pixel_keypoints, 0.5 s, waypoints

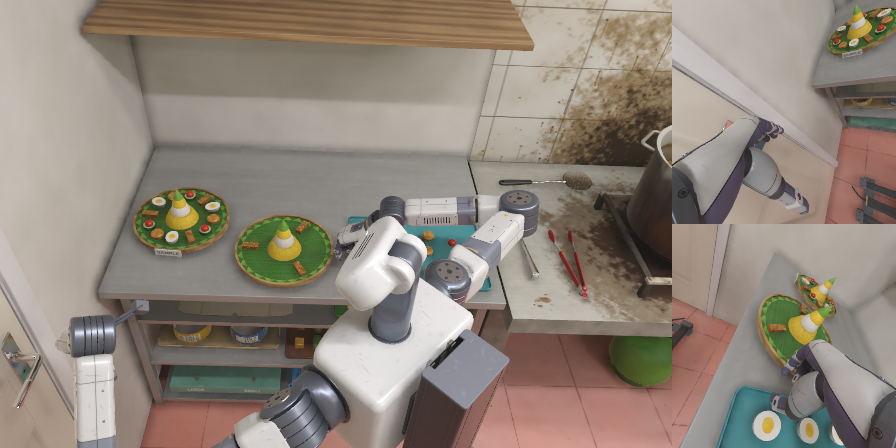R 38 103 1653, -4 73 68, -97 -20 16, 18, tips 15 24 124, 15 71 125, 6 43 74, -10 40 66, -21 40 59. L -493 276 1174, -4 73 68, 72 50 -49, 96, tips 15 12 123, 21 -106 124, 4 -106 125, -13 -107 122, -28 -104 102. Base. Camera 1268, 4 -73 -68

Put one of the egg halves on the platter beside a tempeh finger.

R532508508533552510524552505t500499500i500500500m500500500r500500500l499500499 L247644500277723500248672500 B500500500
